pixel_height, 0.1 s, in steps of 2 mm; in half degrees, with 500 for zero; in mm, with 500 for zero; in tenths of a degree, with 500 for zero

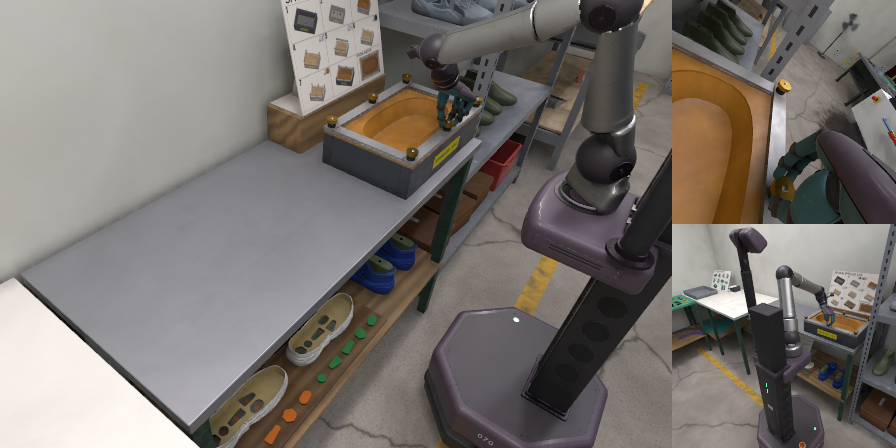R 336 555 1118, 0 100 0, 83 0 56, 18, tips 15 30 123, 22 61 124, 5 65 125, -10 43 56, -22 41 51. Base. Camera 1509, 4 64 77, 100 -7 0

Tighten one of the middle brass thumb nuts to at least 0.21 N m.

R446120478499500500486t501509498i500495499m500494498r500500500l501500501 B500500500
